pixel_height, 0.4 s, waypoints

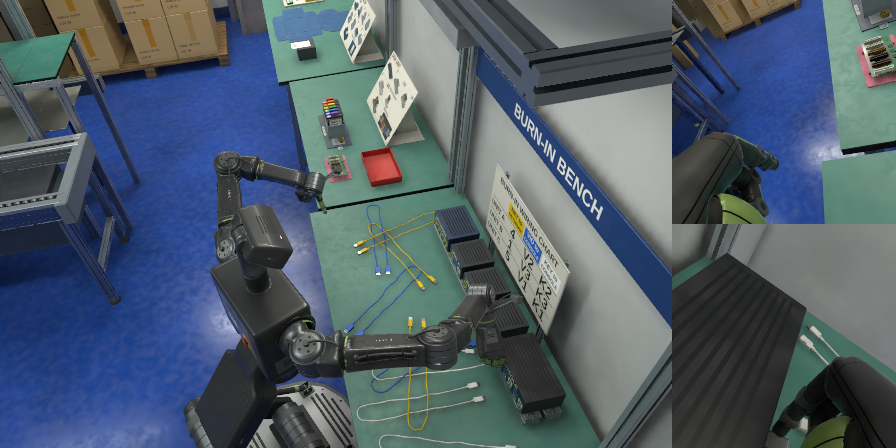R 360 1418 807, 7 100 -1, 12 -2 -99, 2, tips 13 34 124, 16 58 126, 7 45 63, -10 43 56, -22 42 51. L -181 1296 1427, 14 99 10, 56 1 -83, 72, tips 15 12 123, 15 -106 124, 6 -43 75, -10 -40 66, -21 -39 59. Base. Camera 1498, -6 70 71, 100 8 0

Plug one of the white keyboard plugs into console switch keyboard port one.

R496359080501505497498t509530486i507468484m500500500r500500500l501500499 L315201202500500500501t500500500i500500500m500500500r500500500l500500500 B500500500
